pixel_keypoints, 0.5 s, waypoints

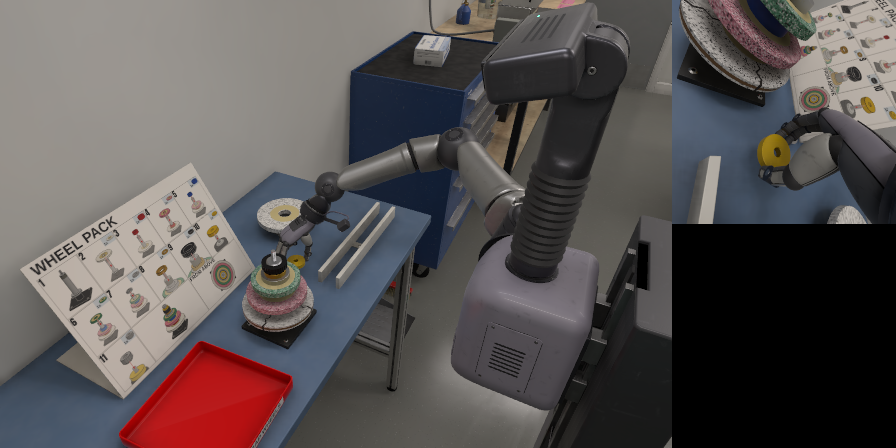R -96 88 1170, 1 81 58, -92 24 -32, 37, tips 12 14 105, 20 64 105, 5 64 105, -8 35 47. Base. Camera 806, 0 -81 -59

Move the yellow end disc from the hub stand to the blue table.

R458509521468564518452571522t501515497i500493499m500493498r500500500 B500500500
